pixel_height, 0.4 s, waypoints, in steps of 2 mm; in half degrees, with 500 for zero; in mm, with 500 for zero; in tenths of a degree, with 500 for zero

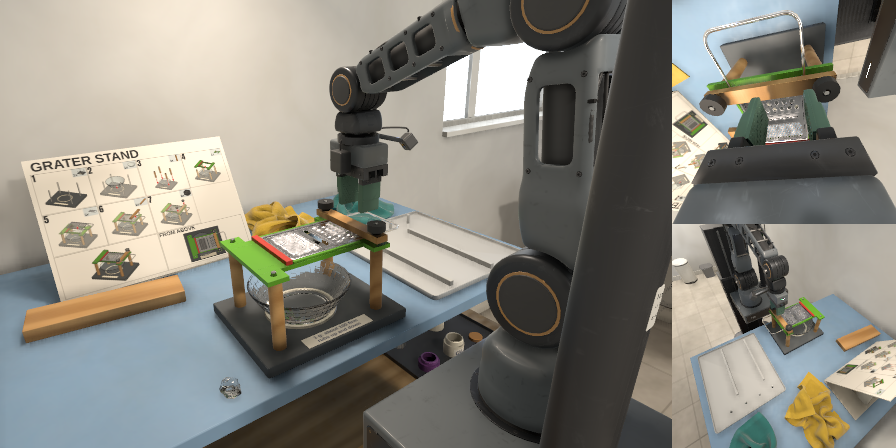R 34 242 734, 0 100 1, 58 1 -82, 46. Base. Camera 1305, -1 36 93, 100 2 0

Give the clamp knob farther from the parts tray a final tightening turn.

R372208529500422499500 B500500500
